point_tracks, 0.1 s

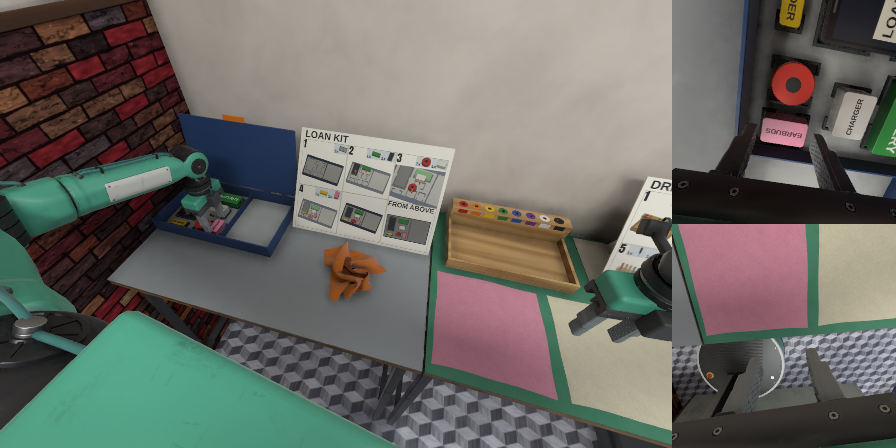R 405 164 436, 0 68 73, 98 14 -13, 46. L -368 -10 851, 0 69 72, 29 -69 66, 57. Base. Head 24 46. Camera 660, 0 -69 -73
0: (662.8, 289.6, 0.349)
1: (573.7, 325.1, 0.441)
2: (620.8, 333.2, 0.432)
10: (199.2, 188.5, 0.765)
11: (220.2, 211.1, 0.877)
12: (205.5, 228.6, 0.826)
base: (0.000, 0.000, 0.000)
head: (0.413, 0.810)

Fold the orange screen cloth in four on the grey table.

0: (637.5, 282.5, 0.364)
1: (556.4, 318.1, 0.456)
2: (601.4, 325.7, 0.448)
10: (195.7, 179.8, 0.743)
11: (218.7, 204.5, 0.854)
12: (201.3, 221.3, 0.805)
